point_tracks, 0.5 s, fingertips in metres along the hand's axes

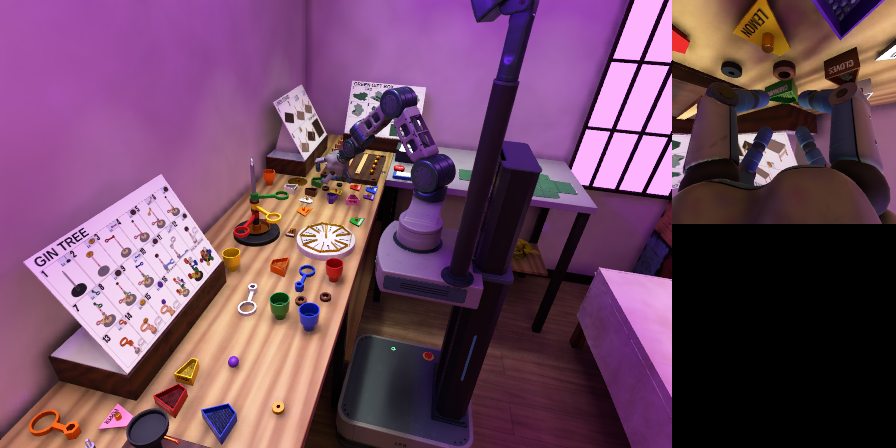R -44 -228 1783, -45 30 84, -85 -45 -29, 57, tips 0 -39 157, 38 0 156, 0 37 156, -37 0 156. Base. Camera 802, 4 -86 -51
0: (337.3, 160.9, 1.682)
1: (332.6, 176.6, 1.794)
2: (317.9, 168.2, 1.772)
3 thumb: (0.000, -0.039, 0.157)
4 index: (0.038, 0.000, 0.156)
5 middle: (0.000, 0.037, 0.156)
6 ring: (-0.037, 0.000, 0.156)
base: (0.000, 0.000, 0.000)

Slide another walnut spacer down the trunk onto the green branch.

0: (334.7, 169.7, 1.715)
1: (330.8, 184.9, 1.828)
2: (315.2, 176.2, 1.804)
3 thumb: (0.000, -0.041, 0.157)
4 index: (0.042, 0.000, 0.157)
5 middle: (0.000, 0.041, 0.158)
6 ring: (-0.041, 0.000, 0.158)
